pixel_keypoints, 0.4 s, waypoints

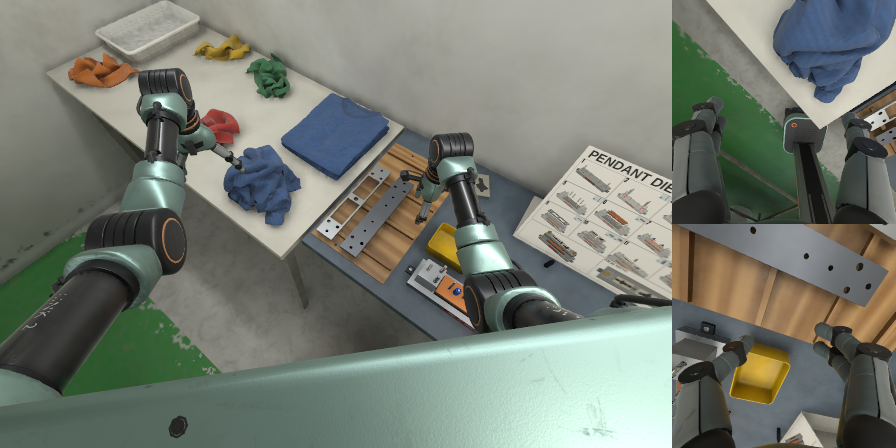R 237 -48 830, -2 46 89, 25 -86 45, 67, tips 0 -43 146, 12 41 147, -12 41 147. L -318 -135 759, 0 50 86, 99 -12 7, 126, tips 0 75 145, 12 -74 147, -12 -74 147. Base. Camera 807, 0 -50 -87

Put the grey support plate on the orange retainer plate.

R576435531572493523560452528t500500500i500500500m500501500 L356367502405416501347425501 B500500500
